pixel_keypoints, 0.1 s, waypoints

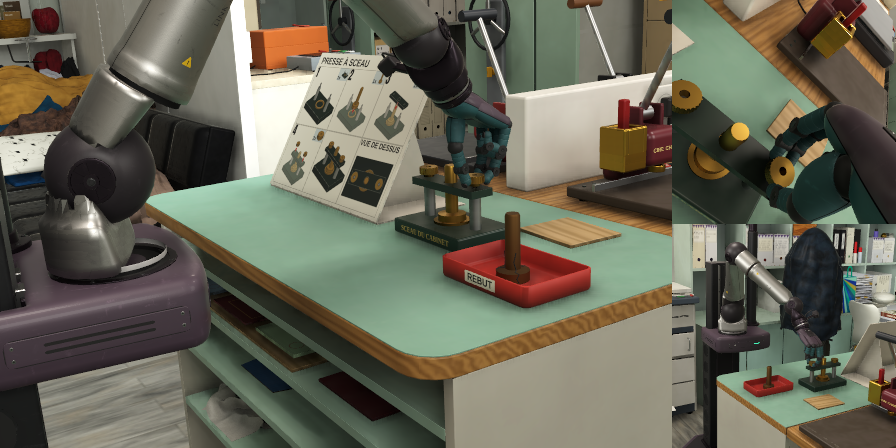R 206 -72 1235, 5 97 25, 80 -19 57, 21, tips 12 28 124, 25 63 125, 6 65 125, -9 40 58, -21 39 53. Camera 382, -7 -96 -27

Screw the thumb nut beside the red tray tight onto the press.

R635307498627426512644427486t505527490i498488496m499485493r500500499l500501499
